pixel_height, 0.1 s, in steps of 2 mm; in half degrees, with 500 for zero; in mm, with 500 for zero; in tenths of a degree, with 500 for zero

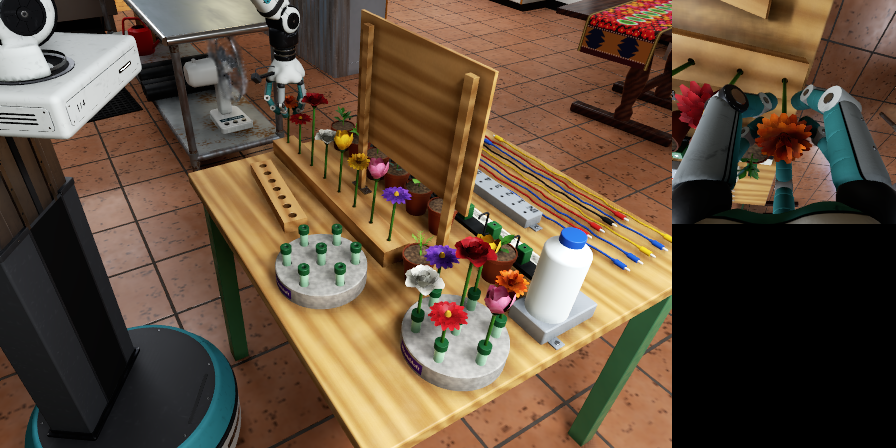R -132 627 1341, 0 100 0, 20 0 98, 34, tips 0 -25 147, 25 -8 147, 15 20 147, -15 20 147, -25 -8 147. Base. Camera 1578, 1 61 79, 100 -1 0

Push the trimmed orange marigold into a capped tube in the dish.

R287109474500500500490t500505498i492502497m495493497r505493496l508503497 B500500500
